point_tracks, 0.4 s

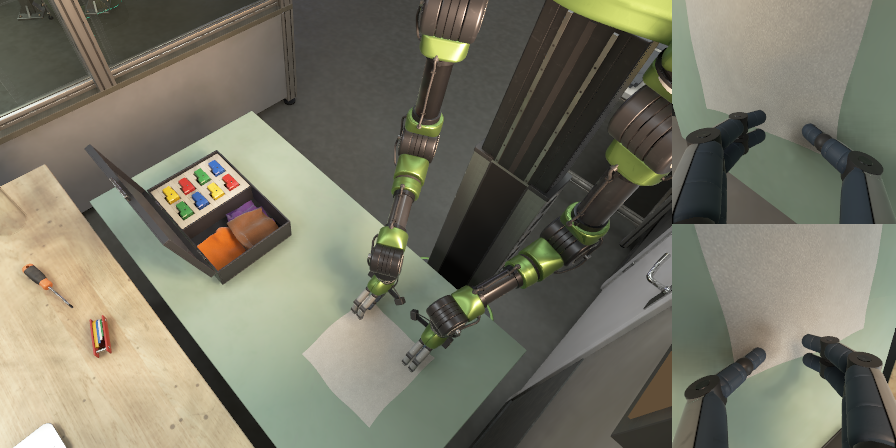R 83 246 1286, -40 75 53, -62 20 -76, 40, tips 0 -29 145, 12 28 147, -12 28 146. L 216 369 1209, -39 75 53, 63 -20 75, 39, tips 0 29 145, 12 -28 147, -12 -28 147. Base. Camera 2084, 3 -55 -83
0: (382.4, 279.5, 1.223)
1: (369.4, 304.4, 1.309)
2: (357.6, 311.5, 1.264)
3: (0.000, -0.029, 0.145)
4: (0.012, 0.028, 0.147)
5: (-0.012, 0.028, 0.146)
10: (436.9, 330.9, 1.146)
11: (419.6, 353.9, 1.231)
12: (408.8, 363.3, 1.186)
13: (0.000, 0.029, 0.145)
14: (0.012, -0.028, 0.147)
15: (-0.012, -0.028, 0.147)
base: (0.000, 0.000, 0.000)

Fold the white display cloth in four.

0: (375.4, 283.1, 1.200)
1: (365.4, 306.1, 1.292)
2: (352.4, 314.9, 1.249)
3: (0.000, -0.030, 0.146)
4: (0.012, 0.028, 0.146)
10: (430.6, 335.5, 1.124)
11: (416.1, 356.0, 1.217)
12: (403.9, 367.5, 1.173)
13: (0.000, 0.031, 0.146)
15: (-0.012, -0.027, 0.147)
